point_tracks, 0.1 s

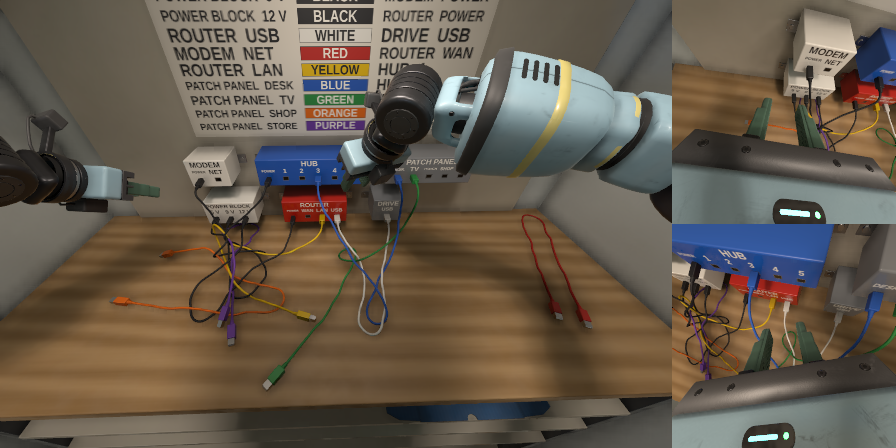R 40 -86 496, -25 31 92, 90 -29 34, 34. L -381 -64 473, 8 -1 100, 100 5 -8, 34. Base. Head 0 40. Camera 477, 0 -76 -64
0: (378.6, 146.7, 0.385)
1: (342.7, 184.5, 0.486)
2: (365.3, 178.6, 0.505)
10: (69.0, 179.7, 0.353)
11: (154.0, 190.8, 0.470)
12: (128.4, 189.7, 0.475)
base: (0.000, 0.000, 0.000)
head: (0.000, 0.701)

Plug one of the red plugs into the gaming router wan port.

0: (413.8, 145.9, 0.385)
1: (368.4, 192.3, 0.472)
2: (386.5, 182.7, 0.500)
10: (68.4, 179.4, 0.352)
11: (153.7, 190.5, 0.470)
12: (127.8, 189.3, 0.474)
